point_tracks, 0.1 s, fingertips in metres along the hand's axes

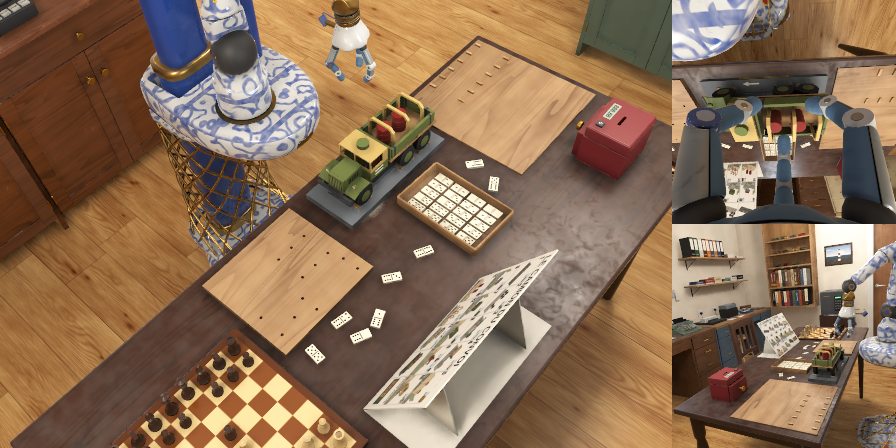R 49 -380 1713, 14 62 77, 95 -29 6, 56, tips 0 -37 146, 31 18 147, -31 18 147. Base. Camera 1398, -6 -59 -80
0: (348.6, 29.9, 1.620)
1: (340.0, 74.6, 1.710)
2: (369.3, 66.1, 1.715)
3 thumb: (0.000, -0.037, 0.146)
4 index: (0.031, 0.018, 0.147)
5 middle: (-0.031, 0.018, 0.147)
base: (0.000, 0.000, 0.000)

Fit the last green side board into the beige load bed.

0: (344.1, 22.6, 1.615)
1: (334.7, 67.8, 1.705)
2: (365.2, 59.1, 1.711)
3 thumb: (0.000, -0.038, 0.146)
4 index: (0.033, 0.018, 0.147)
5 middle: (-0.033, 0.019, 0.147)
